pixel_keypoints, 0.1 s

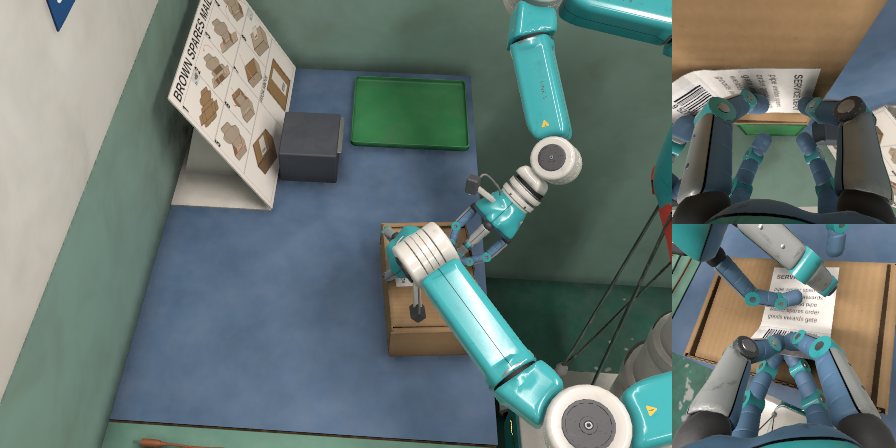R 197 51 1186, -66 69 29, 31 -10 95, 0, tips 0 -6 123, 8 0 123, 0 6 124, -7 0 123. L 117 47 1189, -1 2 100, -69 72 -3, 39, tips 0 25 123, 27 0 123, 0 -26 123, -26 0 123. Base. Camera 1821, 0 -64 -77

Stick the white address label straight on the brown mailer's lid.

R673468500t500508496i492500495m500489494r509500495 L579547505557567505584524505t500501501i500500500m500500500r500500500 B500500500
